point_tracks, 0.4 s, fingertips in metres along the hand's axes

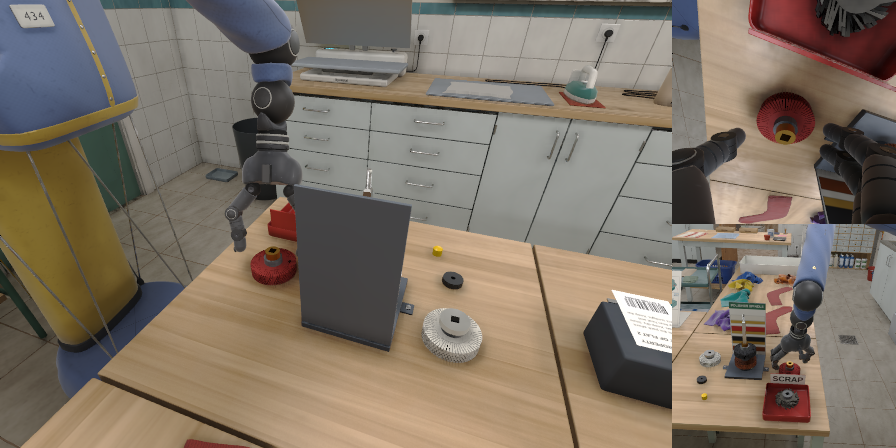R -125 38 669, -5 98 19, 100 6 -5, 100, tips 0 -62 177, 15 60 178, -15 60 178. Camera 460, 1 -84 -54
0: (271.3, 180.6, 0.646)
1: (240.3, 241.0, 0.672)
2: (301.3, 244.6, 0.667)
3 thumb: (0.000, -0.062, 0.177)
4 index: (0.015, 0.060, 0.178)
5 middle: (-0.015, 0.060, 0.178)

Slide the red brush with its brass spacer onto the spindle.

0: (272.3, 196.1, 0.664)
1: (243.9, 254.6, 0.689)
2: (299.8, 257.8, 0.684)
3 thumb: (0.000, -0.058, 0.176)
4 index: (0.015, 0.058, 0.178)
5 middle: (-0.015, 0.058, 0.178)
